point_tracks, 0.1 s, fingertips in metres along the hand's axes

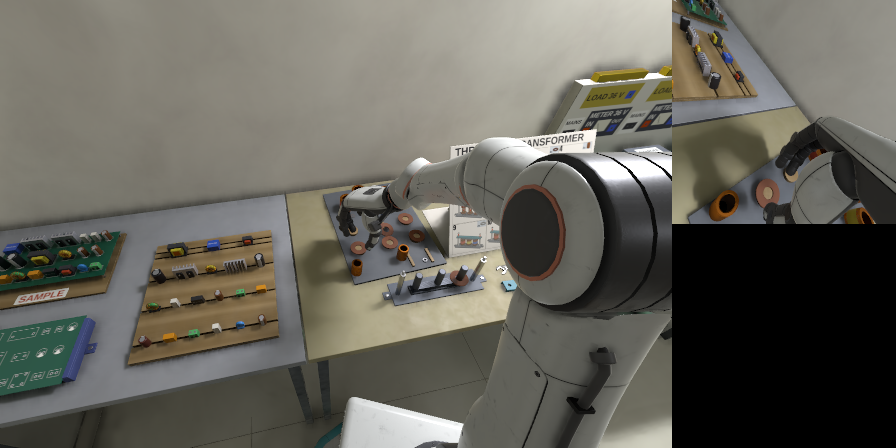R 64 35 850, 0 69 73, -67 -54 51, 54, tips 21 29 177, 34 104 178, 9 104 178, -14 57 94, -30 55 85. Base. Camera 711, 0 -68 -73
0: (360.7, 204.1, 0.762)
1: (367.5, 243.0, 0.831)
2: (348.9, 228.2, 0.868)
3 thumb: (0.021, 0.029, 0.177)
4 index: (0.034, 0.104, 0.178)
5 middle: (0.009, 0.104, 0.178)
6 ring: (-0.014, 0.057, 0.094)
7 little: (-0.030, 0.055, 0.085)
base: (0.000, 0.000, 0.000)

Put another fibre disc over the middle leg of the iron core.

0: (360.4, 209.3, 0.775)
1: (367.2, 247.2, 0.844)
2: (348.8, 232.4, 0.882)
3 thumb: (0.021, 0.028, 0.177)
7 little: (-0.030, 0.056, 0.085)
